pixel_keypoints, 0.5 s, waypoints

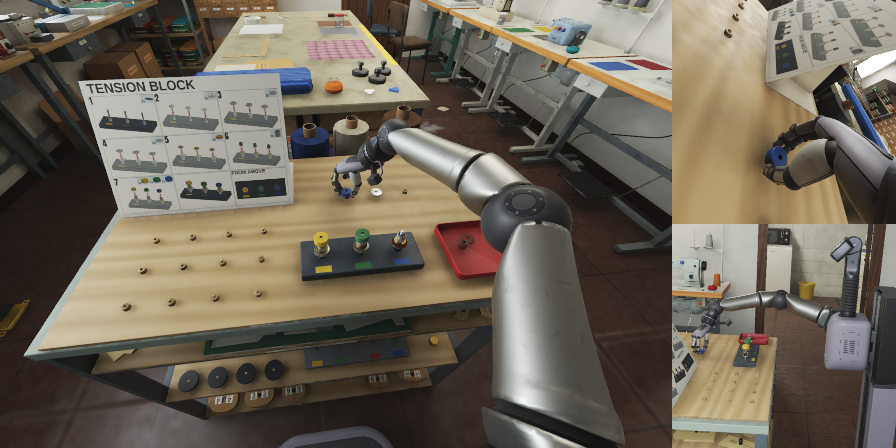R 26 -85 684, -1 67 74, -88 -36 31, 21, tips 13 21 104, 20 55 105, 5 55 105, -8 36 47. Base. Head -7 47. Camera 472, 0 -68 -73

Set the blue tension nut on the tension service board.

R511391503518456501501447505t500498500i500502500m500502500r500499501 B500500500
